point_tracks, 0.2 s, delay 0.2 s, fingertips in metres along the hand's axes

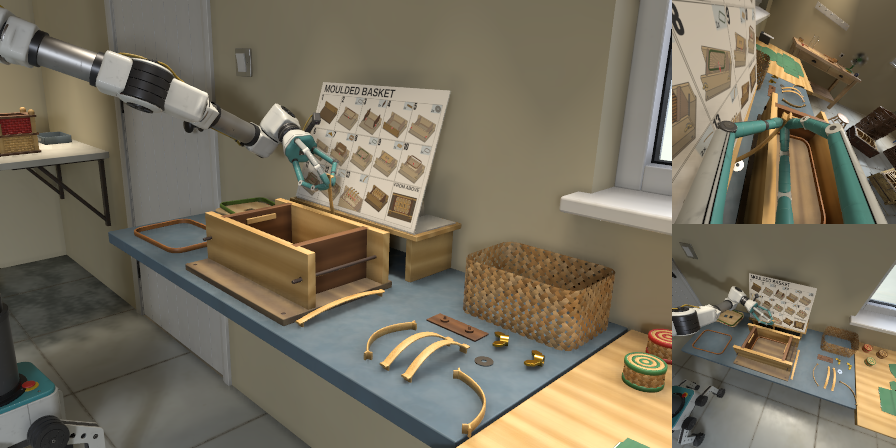R -19 -93 1326, 43 59 -69, -89 16 -43, 0, tips 0 -8 199, 4 4 199, -4 4 199. Base. Camera 483, 0 -96 -28
0: (305.1, 154.7, 1.408)
1: (330.4, 181.1, 1.330)
2: (322.3, 182.2, 1.321)
3 thumb: (0.000, -0.008, 0.199)
4 index: (0.004, 0.004, 0.199)
5 middle: (-0.004, 0.004, 0.199)
base: (0.000, 0.000, 0.000)

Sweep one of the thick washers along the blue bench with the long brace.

0: (304.6, 151.9, 1.405)
1: (330.9, 178.0, 1.328)
2: (320.7, 179.4, 1.317)
3 thumb: (0.000, 0.005, 0.194)
4 index: (-0.010, -0.006, 0.192)
5 middle: (0.009, -0.005, 0.192)
